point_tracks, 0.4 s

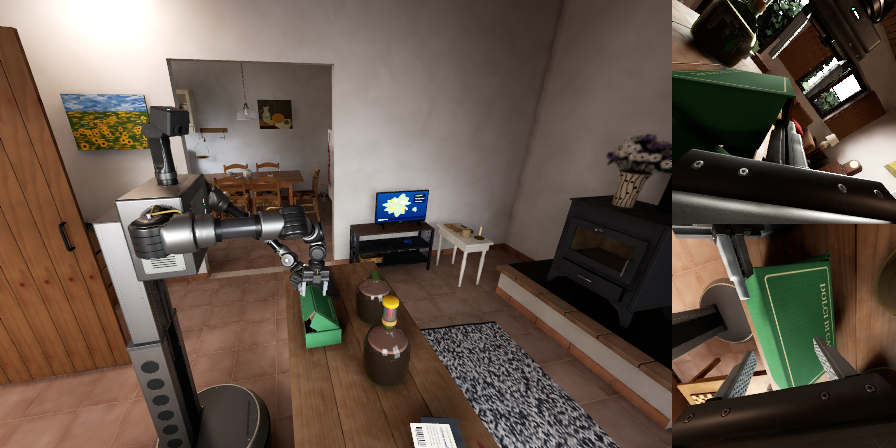R -96 300 1238, -10 93 36, 98 2 22, 80. L -155 322 1330, 21 36 -91, -76 -53 -38, 2. Base. Camera 930, 0 -93 -37
0: (315.2, 267.6, 1.195)
1: (301.7, 291.9, 1.227)
2: (324.3, 291.1, 1.249)
10: (299.7, 277.7, 1.439)
11: (300.2, 290.4, 1.326)
12: (303.9, 292.5, 1.334)
base: (0.000, 0.000, 0.000)

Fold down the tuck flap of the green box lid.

0: (314.2, 265.1, 1.220)
1: (301.0, 289.1, 1.252)
2: (323.2, 288.3, 1.274)
10: (300.2, 278.2, 1.439)
11: (300.7, 291.3, 1.326)
12: (304.4, 292.9, 1.334)
base: (0.000, 0.000, 0.001)
